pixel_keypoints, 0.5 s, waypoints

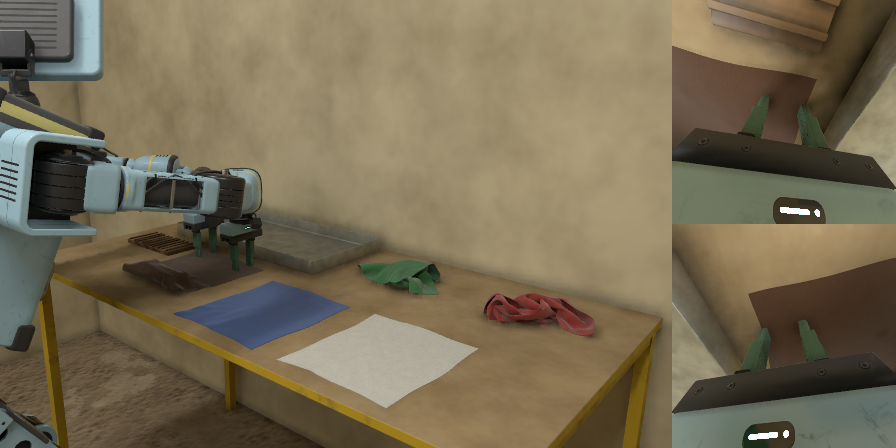R -255 109 1734, 0 97 26, -65 20 -73, 41. L -380 77 1849, 0 97 26, 65 -19 74, 41. Base. Camera 1366, 1 -97 -26

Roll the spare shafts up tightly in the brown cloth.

R404497498411557495399563502 L367480499374539495362543502
